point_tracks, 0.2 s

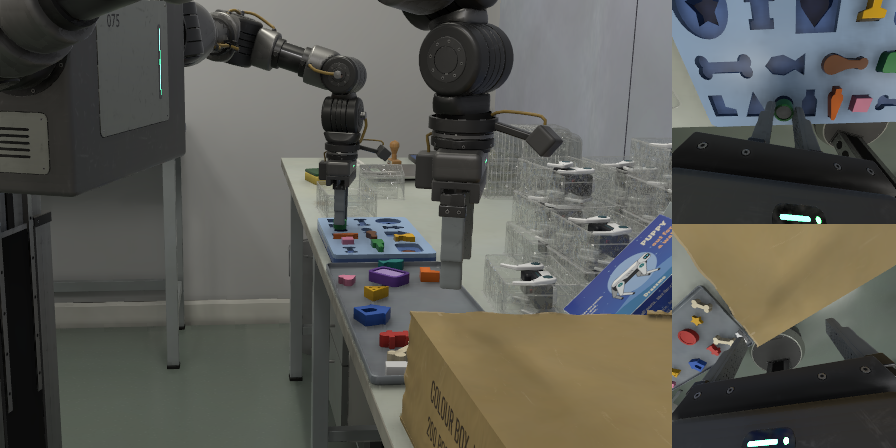R 126 39 958, -2 98 22, -22 21 -95, 110. L 10 -14 1870, -2 98 22, -14 21 -97, 26. Camera 452, 2 -98 -22
0: (461.1, 146.0, 0.932)
1: (461.1, 245.6, 1.020)
2: (449.6, 276.9, 0.896)
10: (340.9, 157.6, 1.843)
11: (338.1, 218.4, 1.847)
12: (341.3, 213.7, 1.892)

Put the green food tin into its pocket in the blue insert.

0: (461.2, 146.0, 0.932)
1: (461.2, 245.6, 1.020)
2: (449.5, 277.0, 0.896)
10: (341.5, 158.1, 1.843)
11: (339.6, 217.5, 1.860)
12: (341.0, 215.5, 1.879)
